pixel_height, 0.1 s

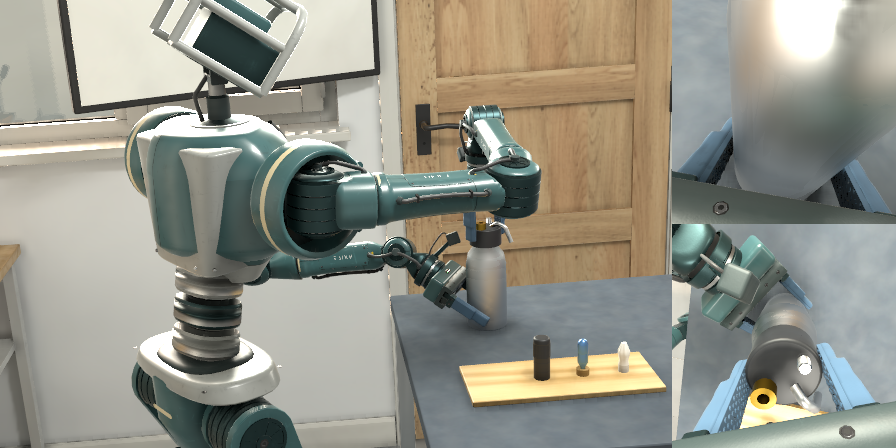R 242 632 1886, -1 100 0, 85 1 53, 59. L 245 794 1884, 79 49 -38, -43 0 -90, 74. Base. Camera 822, -2 30 95, 100 6 0

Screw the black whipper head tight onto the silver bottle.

R484230189499555498490 L488310027500500500490 B500500500
